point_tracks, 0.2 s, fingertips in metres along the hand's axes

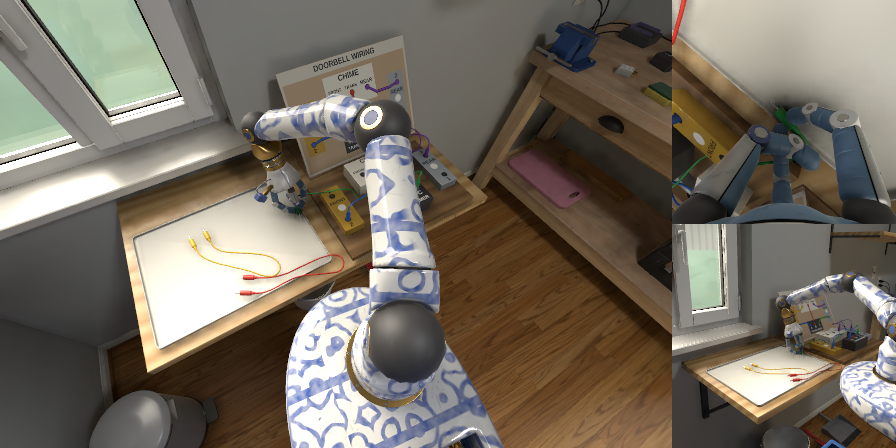R -108 -42 846, 30 72 62, -48 -45 75, 18, tips 0 28 101, 12 5 138, -10 1 135. Base. Camera 1538, 0 -55 -84
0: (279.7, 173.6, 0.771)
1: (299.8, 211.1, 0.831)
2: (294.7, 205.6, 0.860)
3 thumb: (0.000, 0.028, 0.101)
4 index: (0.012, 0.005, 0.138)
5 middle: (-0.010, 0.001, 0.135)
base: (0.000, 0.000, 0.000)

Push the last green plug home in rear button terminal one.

0: (280.2, 174.5, 0.773)
1: (299.1, 210.8, 0.839)
2: (296.0, 207.6, 0.856)
3 thumb: (0.000, 0.028, 0.102)
4 index: (-0.001, 0.001, 0.130)
5 middle: (0.006, 0.005, 0.133)
